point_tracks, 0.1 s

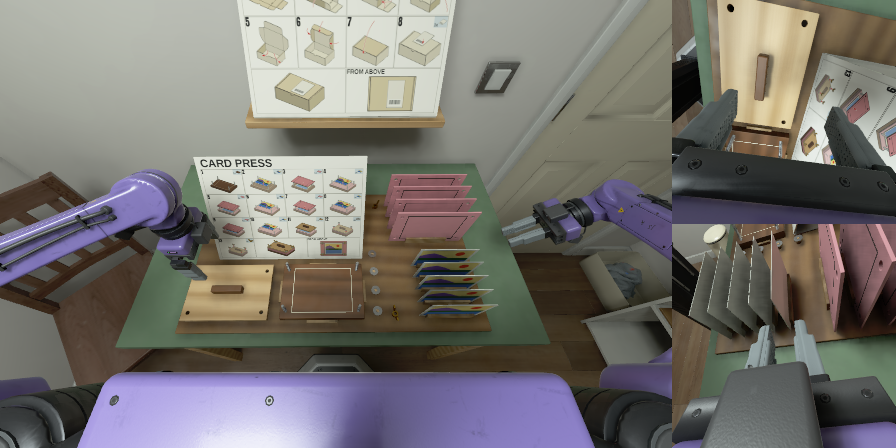R 441 31 642, -84 40 37, -9 -77 63, 24. L -299 70 581, 0 54 84, 0 -84 54, 94. Base. Head 0 57. Camera 703, 0 -54 -84
0: (565.6, 215.9, 0.597)
1: (514.3, 242.4, 0.628)
2: (505.2, 228.3, 0.656)
10: (176.8, 225.6, 0.480)
11: (210.9, 232.1, 0.612)
12: (196.8, 277.5, 0.550)
base: (0.000, 0.000, 0.000)
head: (0.001, 1.000)

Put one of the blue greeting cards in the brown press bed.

0: (550.9, 240.2, 0.626)
1: (499.1, 258.2, 0.657)
2: (493.0, 243.1, 0.682)
10: (176.6, 226.0, 0.479)
11: (210.9, 232.4, 0.611)
12: (196.7, 277.9, 0.549)
